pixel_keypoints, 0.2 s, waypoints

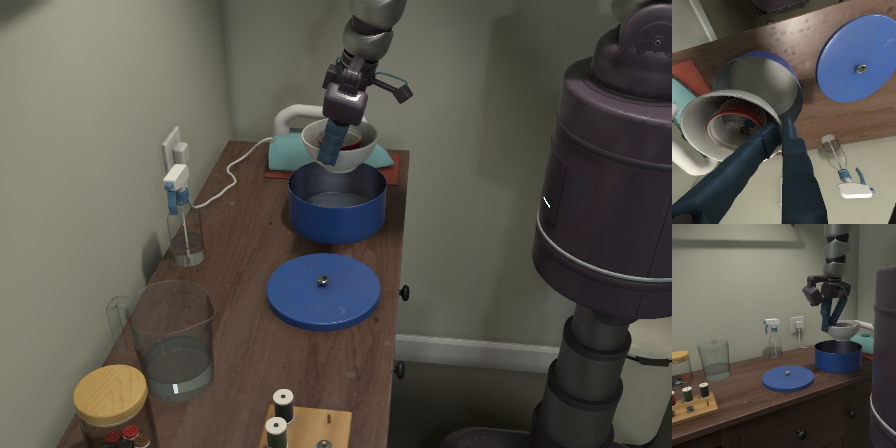R -15 -127 1304, -28 76 59, -19 56 -81, 6. Camera 778, 0 -84 -55

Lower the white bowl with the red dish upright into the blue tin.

R509317499491395498490403502
